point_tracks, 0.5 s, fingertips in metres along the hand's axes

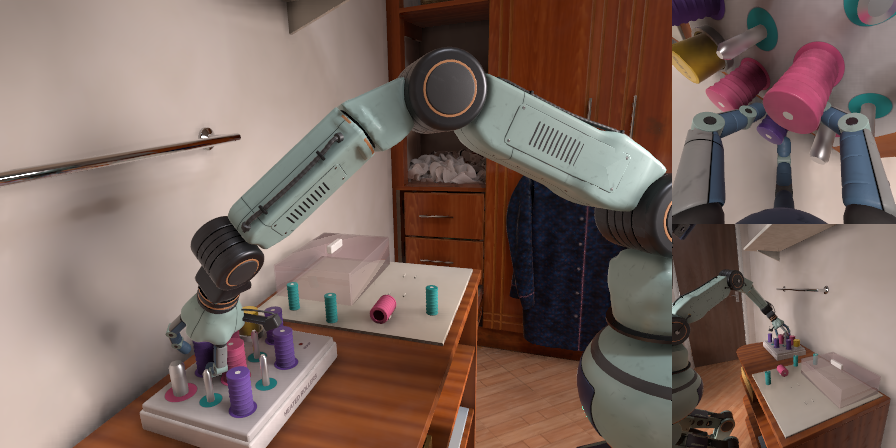R -218 212 771, -30 69 66, -49 48 -73, 46, tips 0 -32 146, 25 15 146, -27 16 146. Base. Camera 486, -7 -96 -27
0: (213.9, 308.5, 0.692)
1: (217.9, 336.4, 0.795)
2: (190.7, 363.2, 0.746)
3 thumb: (0.000, -0.032, 0.146)
4 index: (0.025, 0.015, 0.146)
5 middle: (-0.027, 0.016, 0.146)
base: (0.000, 0.000, 0.000)

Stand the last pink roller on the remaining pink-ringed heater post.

0: (218.9, 271.3, 0.693)
1: (224.7, 306.8, 0.794)
2: (194.8, 332.0, 0.742)
3 thumb: (0.000, -0.035, 0.146)
4 index: (0.030, 0.018, 0.146)
5 middle: (-0.030, 0.018, 0.146)
